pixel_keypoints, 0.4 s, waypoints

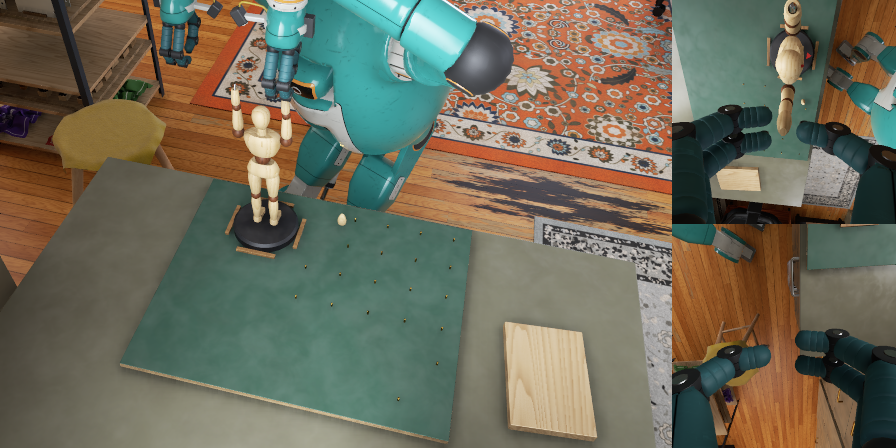R -290 -321 1226, -6 67 74, -22 72 -66, 19, tips 0 -19 129, 12 17 131, -12 16 131. L -82 -216 1020, -8 70 71, 20 -69 70, 19, tips 0 19 129, 12 -17 131, -12 -18 131. Base. Camera 990, 5 -66 -75

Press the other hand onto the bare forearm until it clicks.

R391201517399276514393290517t500502499i500498499m500498499 L465196461465291467458314463t500502500i500497500m500497500
